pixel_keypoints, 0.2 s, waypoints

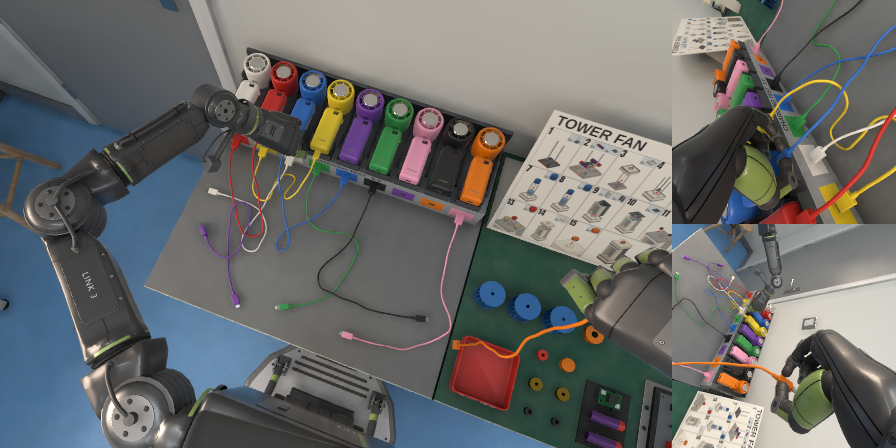R 255 64 407, 28 -16 95, -84 -51 16, 1, tips 18 35 107, 18 58 108, 7 45 63, -10 43 56, -22 42 51. L -106 -170 958, 7 -7 100, -93 -36 4, 1, tips 18 -35 107, 20 -59 107, 6 -45 63, -10 -43 56, -22 -42 51. Base. Camera 951, 1 -32 -95

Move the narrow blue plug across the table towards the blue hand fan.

R825683499778608500760593499t501511495i503488492m500499500r500500500l501499501 L435370502449381501455384500t501481489i502517489m500500500r500500500l500500500 B500500500
